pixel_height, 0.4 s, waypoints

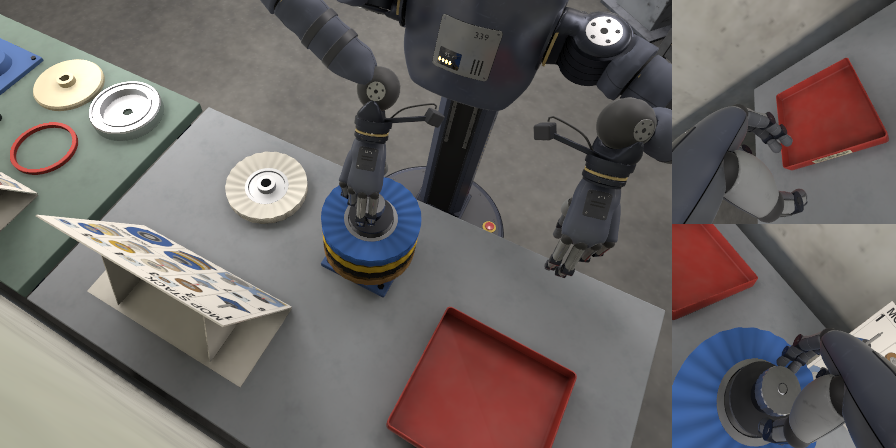R 46 786 512, 0 100 0, -24 0 -97, 59, tips 15 10 125, 24 84 125, 7 84 126, -10 40 66, -22 39 59. L 348 723 377, 0 100 0, 31 0 95, 50, tips 15 -15 124, 24 -79 125, 7 -80 125, -10 -40 66, -21 -39 59. Base. Camera 994, -2 86 51, 100 3 0

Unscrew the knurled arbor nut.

R370203209500602500501t500500500i500501500m500500500l500500500 L558248271500500500501t500500500i500500500m500500500r500501501l500501501 B500500500
